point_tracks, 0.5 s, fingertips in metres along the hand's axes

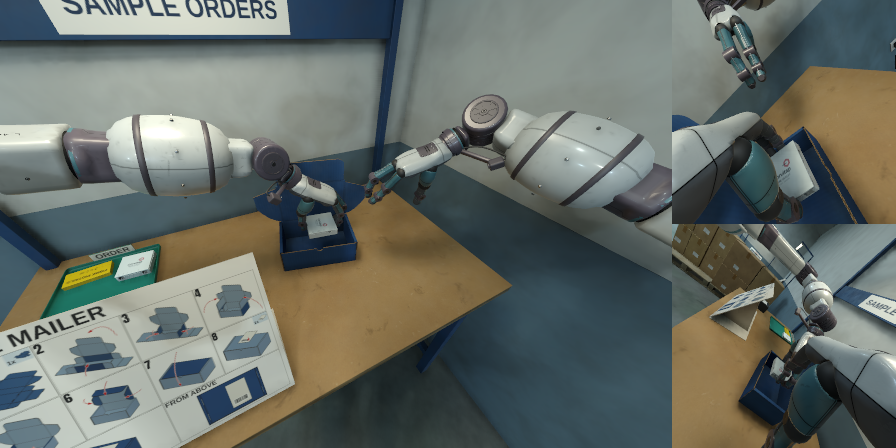R 160 -70 606, -25 63 74, -95 -3 -30, 119, tips 21 -14 152, 30 124 155, 6 131 154. L -46 -4 682, -3 67 74, -97 17 -20, 80, tips 21 -8 153, 30 -108 155, 6 -108 154. Base. Head 3 40. Camera 568, 0 -77 -64
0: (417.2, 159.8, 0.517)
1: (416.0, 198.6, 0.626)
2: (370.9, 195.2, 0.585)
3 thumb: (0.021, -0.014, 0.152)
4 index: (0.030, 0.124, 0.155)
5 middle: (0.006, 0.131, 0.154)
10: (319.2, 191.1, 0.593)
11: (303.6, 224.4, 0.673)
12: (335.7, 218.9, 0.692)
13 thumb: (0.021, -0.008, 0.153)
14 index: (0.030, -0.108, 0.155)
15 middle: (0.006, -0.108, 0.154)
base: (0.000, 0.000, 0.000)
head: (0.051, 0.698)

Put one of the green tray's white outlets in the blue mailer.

0: (417.1, 159.7, 0.517)
1: (416.0, 198.6, 0.626)
2: (370.8, 195.2, 0.585)
4 index: (0.030, 0.129, 0.153)
10: (318.9, 199.6, 0.612)
11: (306.2, 230.6, 0.692)
12: (332.8, 225.9, 0.709)
13 thumb: (0.023, -0.043, 0.149)
14 index: (0.030, -0.086, 0.153)
15 middle: (0.007, -0.095, 0.153)
